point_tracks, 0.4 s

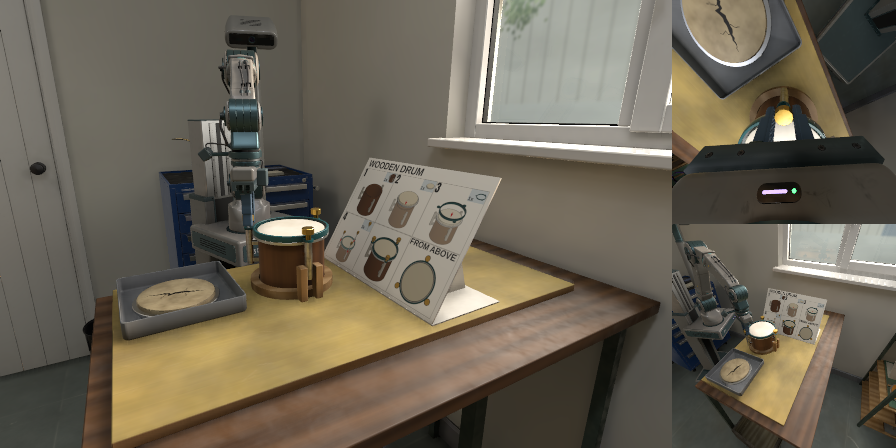R -197 -11 872, -1 97 26, -7 -26 96, 24. Base. Camera 1252, 0 -96 -27
0: (245.2, 164.6, 0.841)
1: (246.4, 220.4, 0.851)
2: (249.4, 215.5, 0.893)
base: (0.000, 0.000, 0.000)

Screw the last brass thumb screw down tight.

0: (245.2, 164.5, 0.842)
1: (241.2, 218.9, 0.864)
2: (254.8, 216.7, 0.884)
